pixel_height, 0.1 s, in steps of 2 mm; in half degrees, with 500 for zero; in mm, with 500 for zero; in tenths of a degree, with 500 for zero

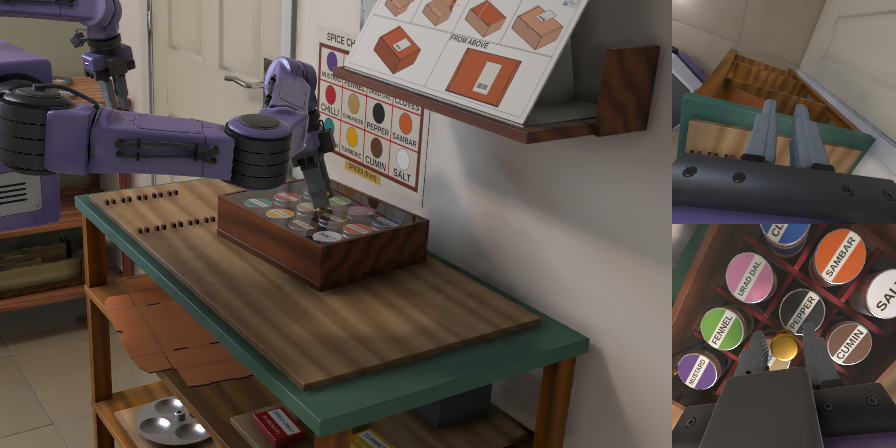R -1 517 1539, 30 95 -4, -13 -1 -99, 38. L -449 463 1939, 11 98 18, 72 -20 66, 18. Base. Camera 1466, 2 35 94, 100 -5 0

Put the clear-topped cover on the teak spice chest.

R321192478500500500500 L116103502 B500500500
